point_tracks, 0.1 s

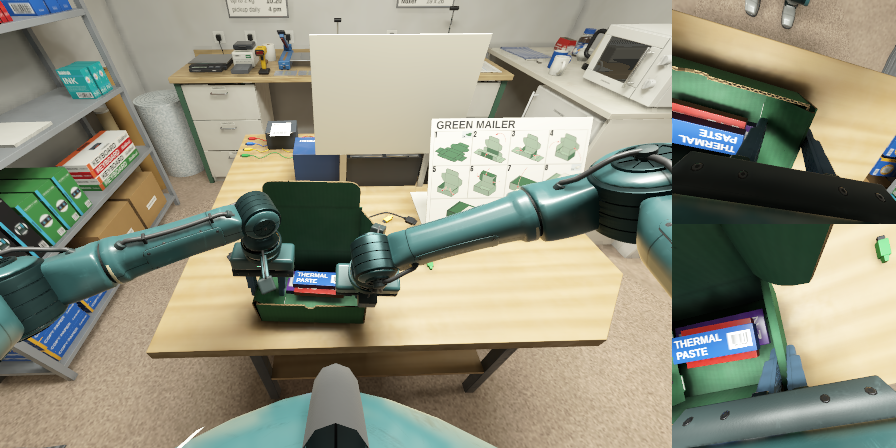R 56 146 597, 1 46 89, 100 2 -2, 9. L -143 137 598, -8 73 68, -100 -3 -8, 46. Base. Head 0 43. Camera 560, 0 -73 -68
0: (366.8, 275.3, 0.490)
1: (354.8, 291.8, 0.597)
2: (368.5, 292.2, 0.597)
10: (262.0, 250.3, 0.516)
11: (251.5, 287.9, 0.595)
12: (283.1, 288.2, 0.600)
base: (0.000, 0.000, 0.000)
head: (0.000, 0.749)

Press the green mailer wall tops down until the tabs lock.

0: (366.7, 275.2, 0.490)
1: (356.8, 291.8, 0.597)
2: (366.5, 292.0, 0.597)
10: (265.6, 253.6, 0.524)
11: (252.0, 288.7, 0.603)
12: (283.0, 291.5, 0.608)
